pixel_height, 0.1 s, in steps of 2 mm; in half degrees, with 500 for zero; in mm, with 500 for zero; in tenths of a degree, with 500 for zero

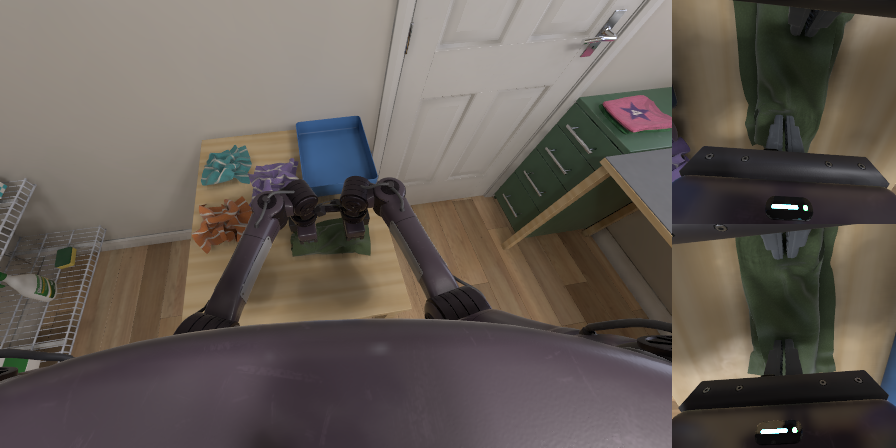R 40 720 364, -3 100 -1, -16 0 99, 4. L -77 721 357, 3 100 1, 15 0 -99, 4. Base. Camera 1509, 0 87 49, 100 0 0

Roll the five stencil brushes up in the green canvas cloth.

R349237394500500500503 L310239393500500500503 B500500500
